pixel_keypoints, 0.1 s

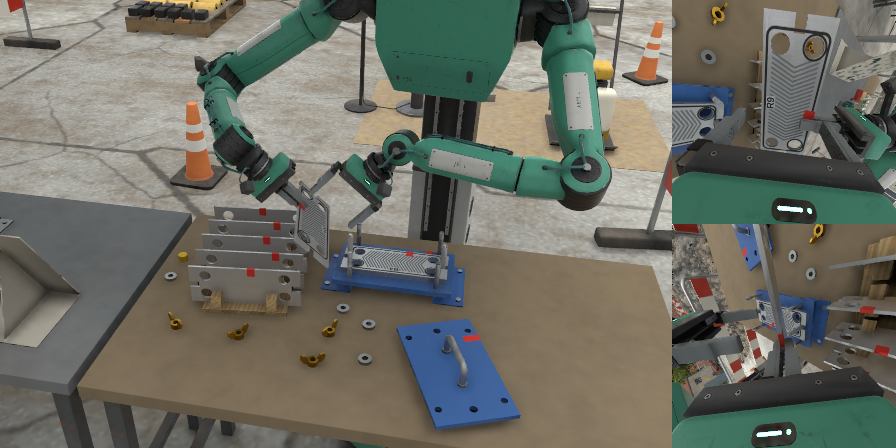R -78 -46 1561, 70 61 38, -72 59 37, 4. L -4 -40 1529, -69 59 41, -72 -62 -31, 110. Base. Camera 1879, 1 -85 -53

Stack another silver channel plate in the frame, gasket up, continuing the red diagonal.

R427419500468465501463471499 L533421500474444494514497500 B500500500
